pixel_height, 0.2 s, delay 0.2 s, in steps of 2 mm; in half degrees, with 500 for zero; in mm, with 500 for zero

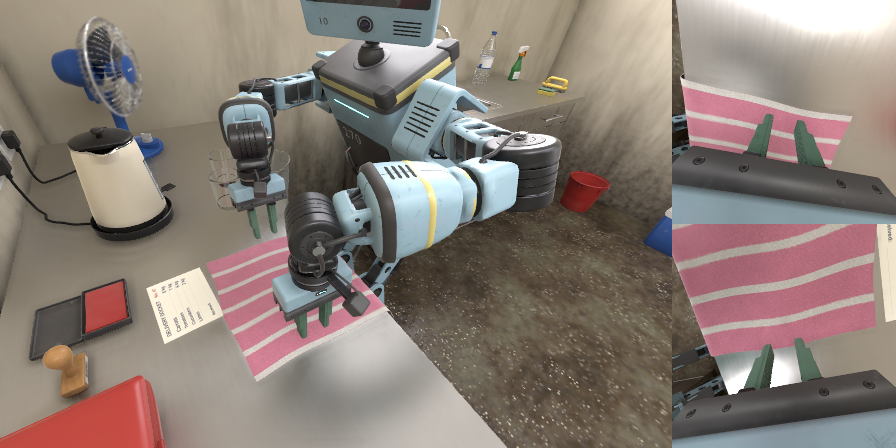R -142 459 555, 10 98 -15, -84 0 -54, 30. L -16 454 306, 1 100 0, -85 0 -53, 31. Camera 1413, 3 61 79, 100 -5 0

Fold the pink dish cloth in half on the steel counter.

R269237465 L330326465500500500500
